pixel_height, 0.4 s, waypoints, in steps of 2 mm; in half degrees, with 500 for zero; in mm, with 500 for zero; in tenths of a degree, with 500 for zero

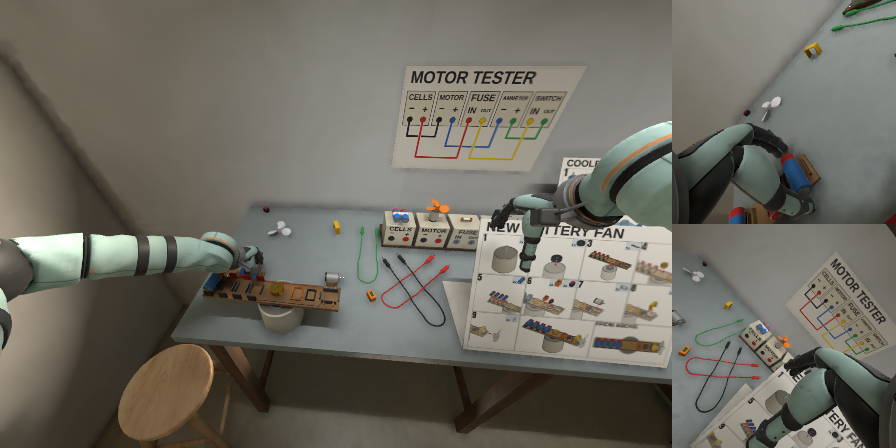R 286 282 290, 0 100 0, 7 0 100, 81, tips 13 -10 103, 18 89 104, 3 90 105. L -239 548 454, 0 100 0, -8 0 -100, 62, tips 13 -2 104, 18 -76 105, 4 -76 105. Base. Camera 1398, -1 64 77, 100 1 0

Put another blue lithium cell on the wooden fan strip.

R509242558t500500500i500500500m500500500 L254271423499500500494t500494500i500505500m500506500 B500500500
